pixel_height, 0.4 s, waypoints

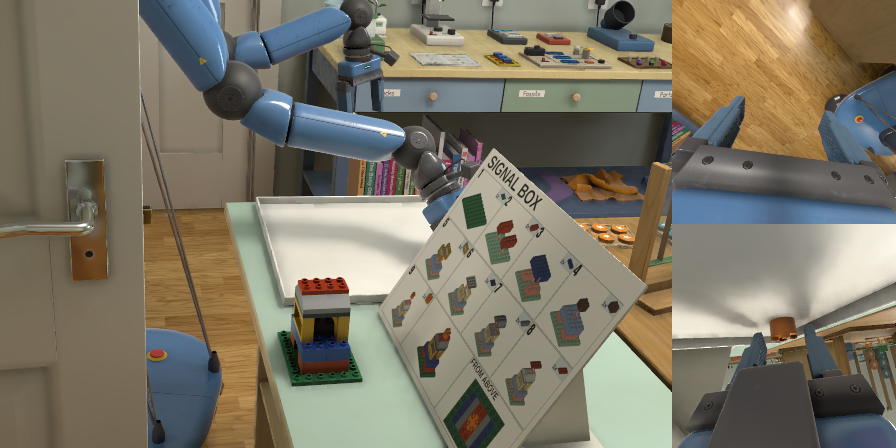R 292 641 1333, 57 67 -48, 64 0 77, 50. L 101 592 1967, 14 99 0, -70 10 -71, 94. Base. Camera 673, 3 41 91, 100 -7 0

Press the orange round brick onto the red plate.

R484260028500501500460 L361111081 B500500500
